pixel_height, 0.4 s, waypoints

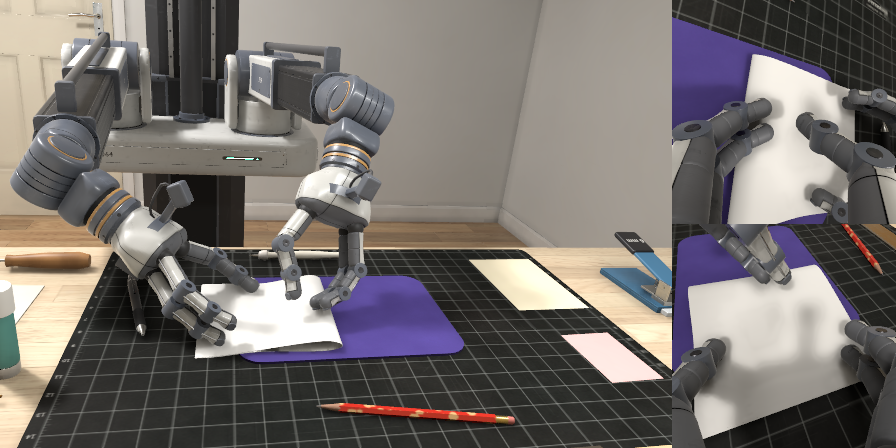R -92 307 540, 84 53 -13, -11 -7 -99, 98, tips 0 -58 146, 12 57 146, -12 57 147. L -6 288 543, -19 77 -61, -89 -40 -23, 19, tips 0 19 146, 12 -18 146, -12 -16 146. Camera 329, 3 35 94, 100 -8 0

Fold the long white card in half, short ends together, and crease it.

R232305016498500501499t500501500i500500500m500501499 L312303024500498498503t500500500i500500500m500495501
